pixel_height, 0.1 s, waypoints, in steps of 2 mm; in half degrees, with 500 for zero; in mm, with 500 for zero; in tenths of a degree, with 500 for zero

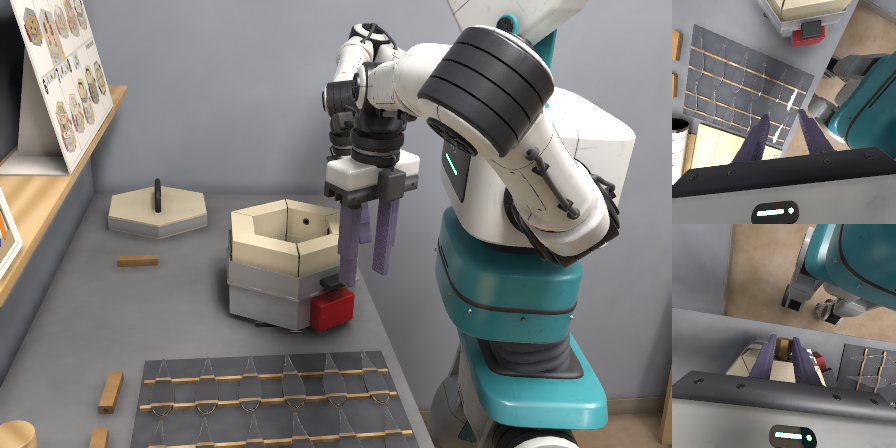R 84 491 1094, 21 98 4, 18 0 -98, 28. L 69 416 796, 0 100 0, 77 0 64, 53. Base. Camera 1493, 3 40 92, 100 -7 0

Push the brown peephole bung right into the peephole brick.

R359231501500502501498 L363269538500501500500 B500500500
